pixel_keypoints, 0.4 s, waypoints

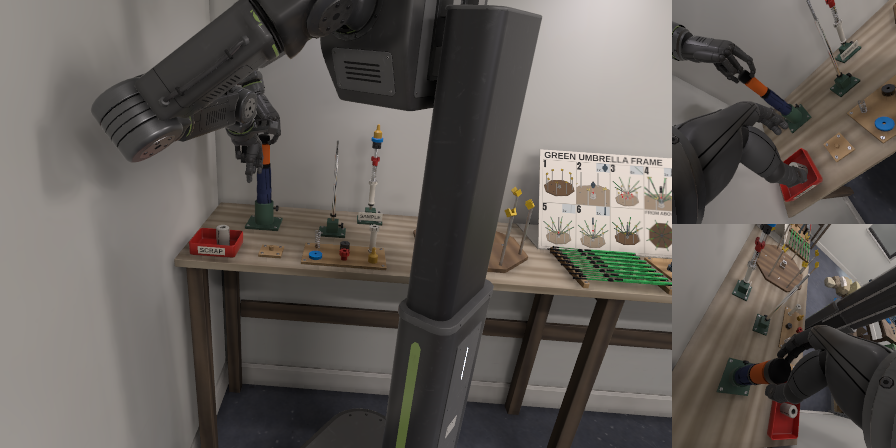R -203 -245 1251, -26 85 46, 87 41 -27, 39, tips 13 14 104, 20 65 106, 5 65 105, -8 33 55, -18 33 50. L -198 -121 1056, -6 92 39, -5 39 -92, 60, tips 13 -3 104, 20 -75 105, 6 -75 105, -9 -33 56, -18 -33 50. Base. Camera 545, 6 -92 -39

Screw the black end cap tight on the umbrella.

R436307502418363502438375502t500500500i500500500m500500500r500500500l500500500 L416348501413430498421415504t500500500i500500500m500500500r500500500l500500500 B500500500
